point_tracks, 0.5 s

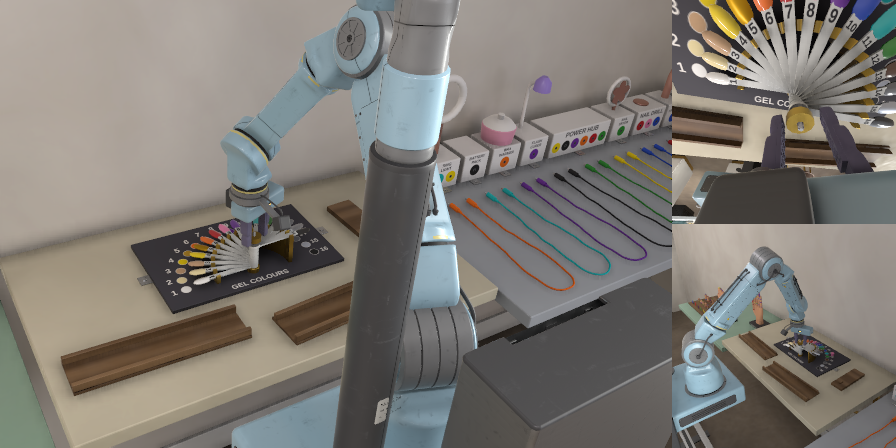R -161 26 1351, -9 82 56, 57 -42 71, 36. Base. Camera 1679, 8 -83 -56
0: (248.7, 181.6, 1.284)
1: (237.3, 244.1, 1.332)
2: (257.2, 230.7, 1.371)
base: (0.000, 0.000, 0.000)

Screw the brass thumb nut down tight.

0: (258.4, 183.4, 1.284)
1: (262.9, 247.4, 1.332)
2: (250.7, 230.6, 1.372)
